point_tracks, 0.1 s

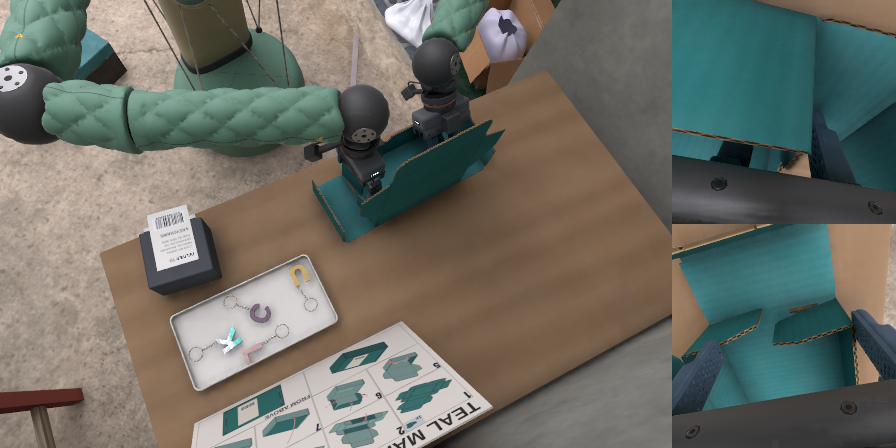R 42 -90 862, 1 39 92, -48 -81 35, 106. L 239 -151 940, 24 73 64, 88 -45 18, 36. Base. Camera 849, 2 -33 -94
0: (358.2, 144.6, 0.752)
1: (371.8, 202.9, 0.840)
2: (340.7, 154.5, 0.884)
10: (438.9, 104.3, 0.864)
11: (454.3, 148.7, 0.945)
12: (433.1, 159.4, 0.935)
base: (0.000, 0.000, 0.000)

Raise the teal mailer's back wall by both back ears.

0: (358.3, 147.2, 0.756)
1: (371.0, 204.2, 0.846)
2: (340.4, 155.3, 0.888)
10: (438.9, 105.0, 0.865)
11: (454.4, 149.1, 0.946)
12: (433.2, 159.9, 0.936)
